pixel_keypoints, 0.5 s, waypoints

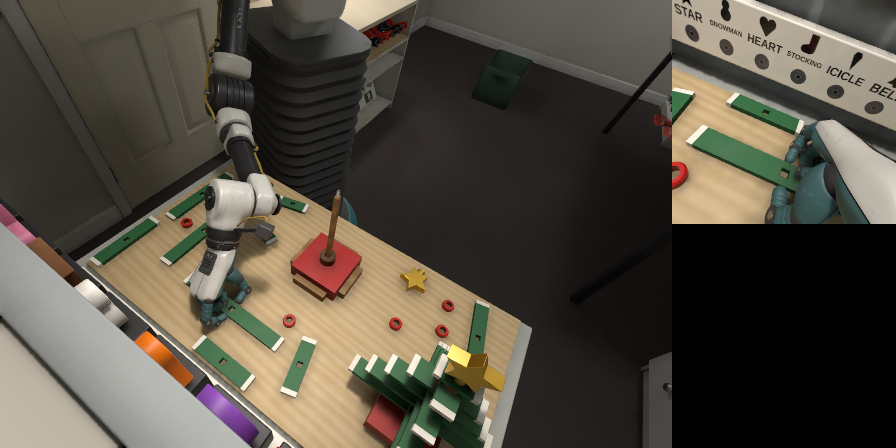R -203 172 648, 19 76 62, -54 61 -58, 17, tips 17 25 107, 17 69 108, 6 44 74, -10 40 66, -21 39 59. Base. Camera 637, 11 -63 -77

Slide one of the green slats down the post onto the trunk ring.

R371567500401623493393634508t500506498i501491497m500500498r500500498l500501498 B500500500
